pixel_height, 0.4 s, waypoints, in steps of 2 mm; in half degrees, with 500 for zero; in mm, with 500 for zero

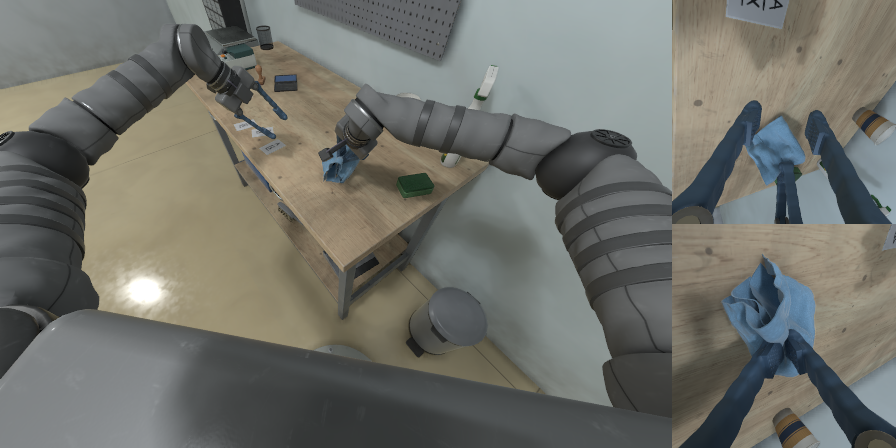R 25 436 560, -16 82 55, -70 -49 52, 2. L -181 383 636, 51 82 26, 54 -54 65, 49. Camera 1416, 0 82 58, 100 0 0

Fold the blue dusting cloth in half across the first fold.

R363175471511499516498 L275124517500500500500
